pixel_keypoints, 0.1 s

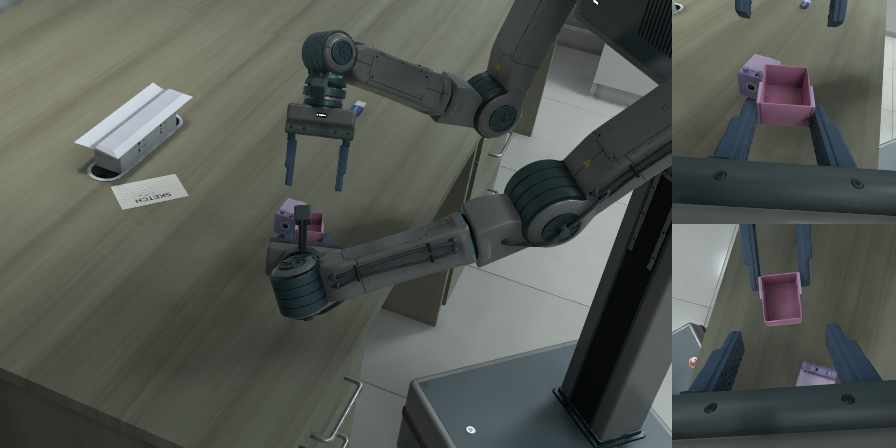R -36 -70 1458, -12 99 6, -99 -12 -1, 70. L -45 25 1429, 3 -30 95, 99 11 1, 45. Camera 1013, 10 -79 -61

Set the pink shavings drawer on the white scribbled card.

R484357502503471502448461502 L467561500489525500453520500
